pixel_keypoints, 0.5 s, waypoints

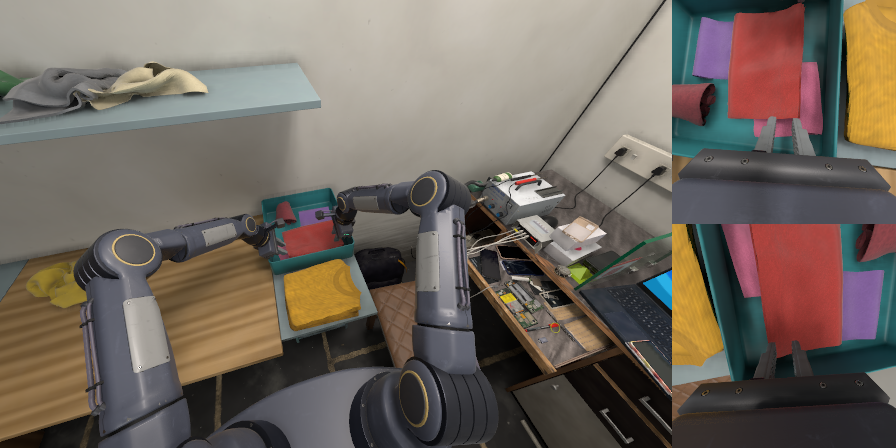R -1 43 939, -21 53 82, -27 -84 47, 22. L -195 90 900, 36 36 86, 27 84 -47, 22. Base. Camera 1571, 0 -68 -73

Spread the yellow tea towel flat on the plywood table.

R510482435503518438499500446 L421514434444541437442520445
